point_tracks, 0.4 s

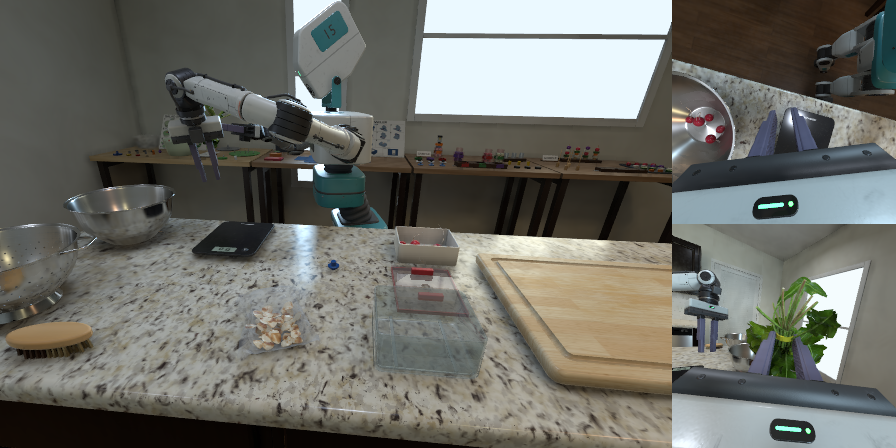R -459 -373 1178, -58 13 -81, -81 -23 54, 31. L -373 -144 921, 1 78 63, 95 -21 25, 27. Base. Camera 391, 2 -93 -38
0: (240.4, 128.7, 1.275)
1: (218.5, 125.4, 1.164)
2: (210.4, 124.6, 1.192)
10: (198.0, 136.2, 0.845)
11: (217.8, 173.4, 0.926)
12: (201.3, 176.1, 0.915)
base: (0.000, 0.000, 0.000)

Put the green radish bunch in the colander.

0: (240.6, 128.5, 1.274)
1: (218.4, 125.1, 1.165)
2: (211.1, 124.3, 1.190)
10: (198.4, 136.1, 0.845)
11: (218.1, 173.3, 0.926)
12: (201.7, 176.0, 0.915)
base: (0.054, 0.000, 0.002)
